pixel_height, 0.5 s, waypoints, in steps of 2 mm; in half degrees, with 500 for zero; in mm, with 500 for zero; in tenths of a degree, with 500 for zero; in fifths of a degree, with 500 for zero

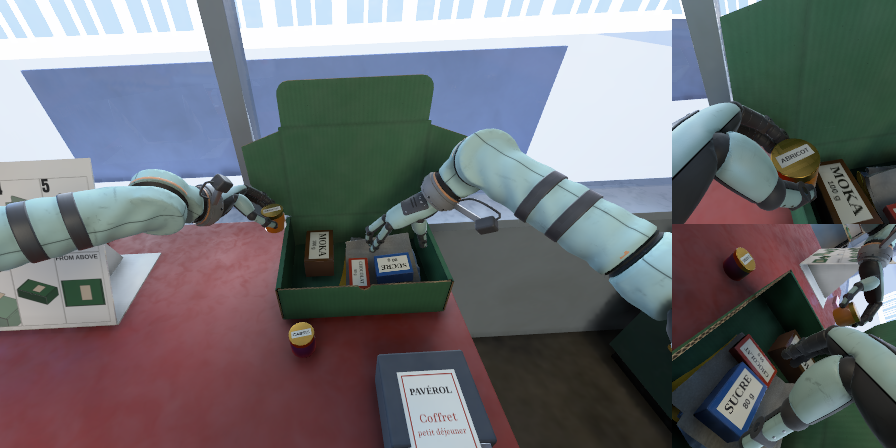R 101 371 405, -1 98 20, -100 0 -3, 80, tips 12 -7 104, 18 85 106, 4 85 105. L -133 334 456, 71 69 12, 17 0 -99, 34, tips 13 -12 104, 18 -58 105, 3 -59 105. Base. Head 8 24. Camera 1277, -2 62 78, 100 3 0

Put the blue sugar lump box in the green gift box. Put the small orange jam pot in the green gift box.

R433270473495500500499t500500500i500500500m500500500 L345216461500500500485t501488498i500506499m500505498 B500500500
